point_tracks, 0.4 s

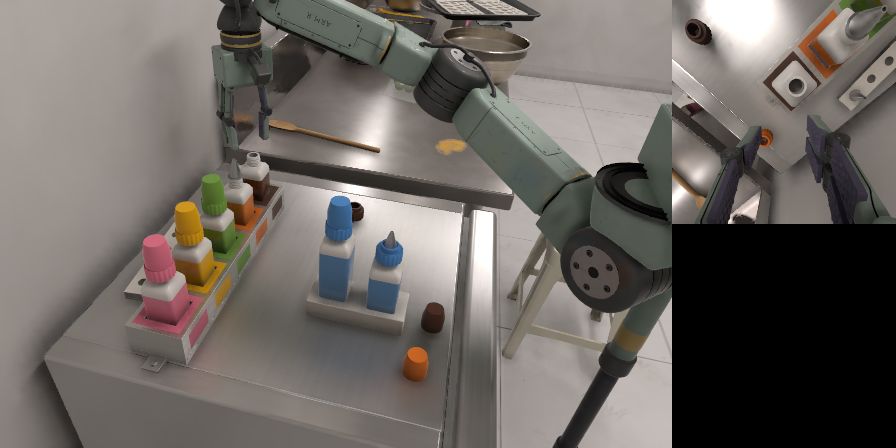R -155 -161 885, -4 81 58, -86 27 -44, 49. Base. Camera 538, 5 -81 -58
0: (241.7, 62.7, 0.816)
1: (264.5, 127.4, 0.901)
2: (227.5, 135.0, 0.870)
base: (0.000, 0.000, 0.000)

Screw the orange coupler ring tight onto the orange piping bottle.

0: (250.5, 84.1, 0.907)
1: (268.3, 139.4, 0.997)
2: (238.8, 149.6, 0.958)
